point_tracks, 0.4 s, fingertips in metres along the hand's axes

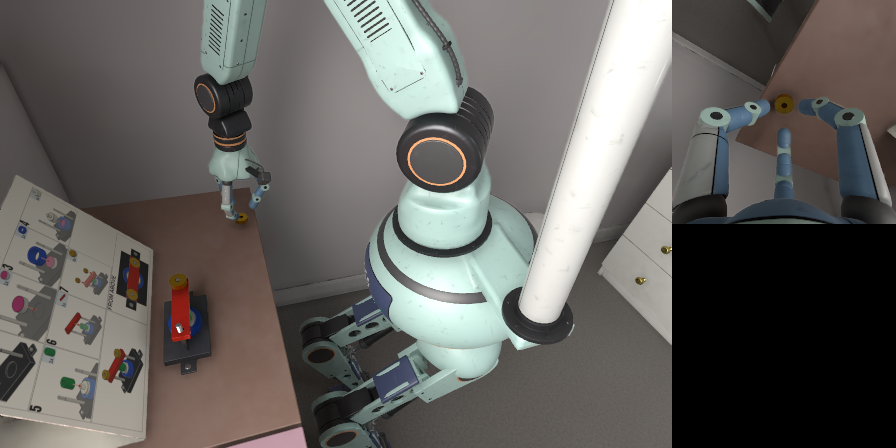R -205 -39 869, -5 74 67, -94 19 -28, 38, tips 0 -27 146, 24 14 147, -24 14 147. Base. Camera 610, 5 -74 -67
0: (231.9, 156.2, 0.789)
1: (252.3, 202.1, 0.877)
2: (224.5, 206.9, 0.860)
3 thumb: (0.000, -0.027, 0.146)
4 index: (0.024, 0.014, 0.147)
5 middle: (-0.024, 0.014, 0.147)
base: (0.000, 0.000, 0.000)

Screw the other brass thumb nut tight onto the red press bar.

0: (233.9, 166.8, 0.804)
1: (253.9, 210.8, 0.893)
2: (226.4, 215.7, 0.876)
3 thumb: (0.000, -0.028, 0.146)
